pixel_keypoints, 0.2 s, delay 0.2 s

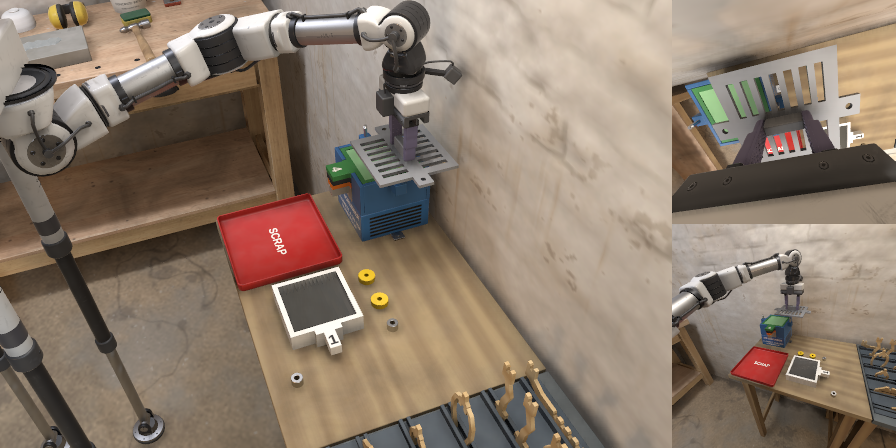R 120 -142 1129, 5 76 65, 33 60 -73, 49. Base. Camera 865, -6 -76 -65

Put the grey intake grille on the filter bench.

R590358454580432454594459460
